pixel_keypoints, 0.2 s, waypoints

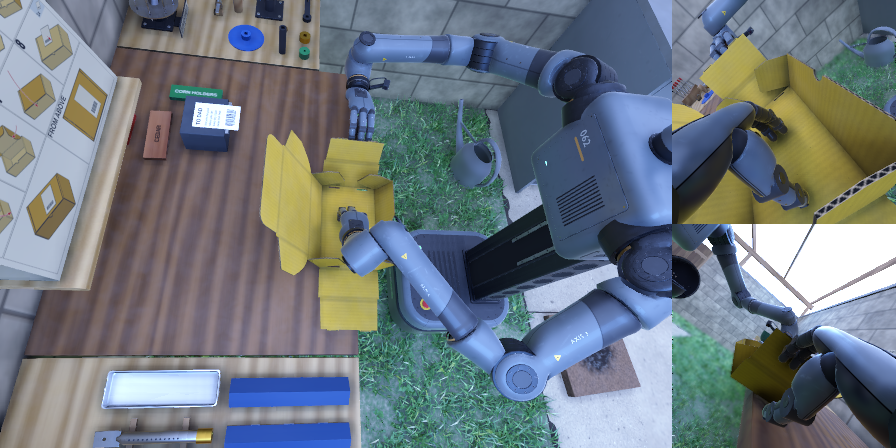R 66 -228 984, -13 93 33, 12 35 -93, 62, tips 17 8 124, 27 86 125, 6 86 125, -16 86 121. L 41 34 933, -17 36 92, -4 93 -37, 81, tips 17 2 123, 28 -95 124, 6 -95 125, -17 -95 121. Base. Camera 1636, 16 -38 -91

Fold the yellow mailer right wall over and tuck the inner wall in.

R529304501520371497525377505t500500500i500500500m500500500r500501500 L525496512514545514515498508t501493500i500500500m500502501r500500500 B500500500
